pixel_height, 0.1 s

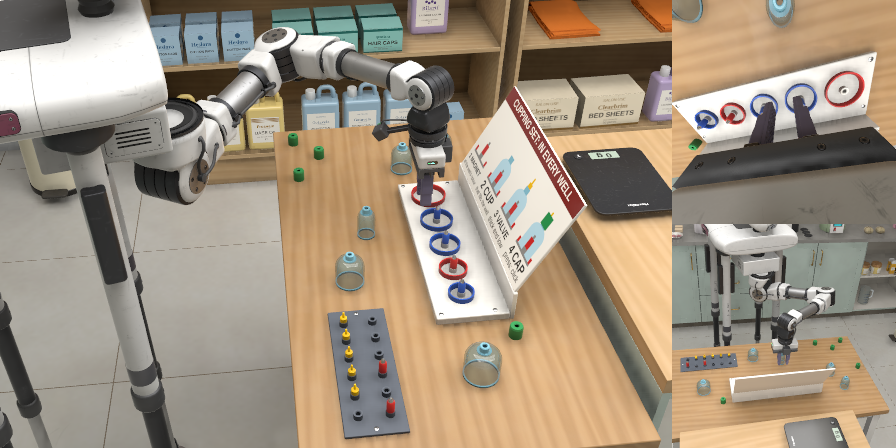R 152 885 1234, 1 100 0, -9 0 100, 26. Base. Camera 991, -1 61 79, 100 2 0

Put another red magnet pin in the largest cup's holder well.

R408195127500500500500
